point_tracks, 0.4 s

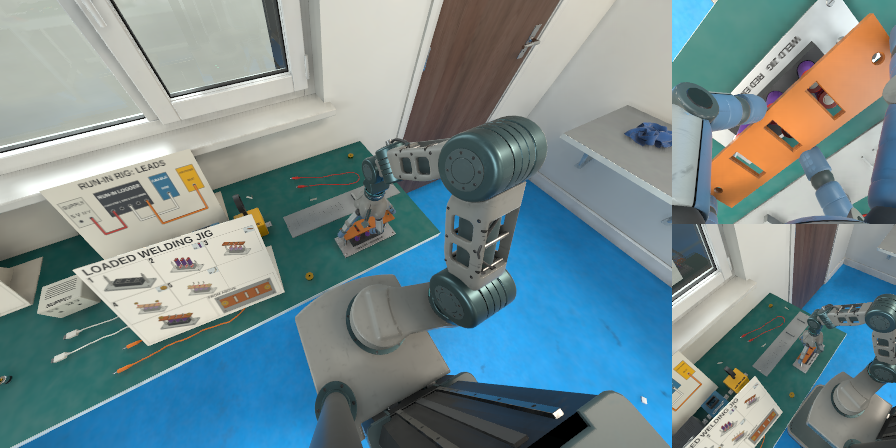R 112 -4 796, 0 54 84, -46 -75 48, 45, tips 0 -32 157, 107 0 151, 0 32 157, -107 0 151. Base. Head -23 57. Camera 767, 0 -54 -84
0: (371.1, 200.9, 0.695)
1: (371.5, 228.9, 0.781)
2: (361.9, 215.3, 0.812)
3: (0.000, -0.032, 0.157)
4: (0.107, 0.000, 0.151)
5: (0.000, 0.032, 0.157)
6: (-0.107, 0.000, 0.151)
base: (0.000, 0.000, 0.000)
head: (-0.399, 1.000)

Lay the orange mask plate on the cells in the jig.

0: (370.7, 203.0, 0.704)
1: (370.0, 228.8, 0.794)
2: (362.7, 218.3, 0.818)
3: (0.000, -0.023, 0.154)
4: (0.100, 0.000, 0.155)
5: (0.000, 0.016, 0.151)
6: (-0.103, 0.000, 0.154)
head: (-0.398, 0.999)
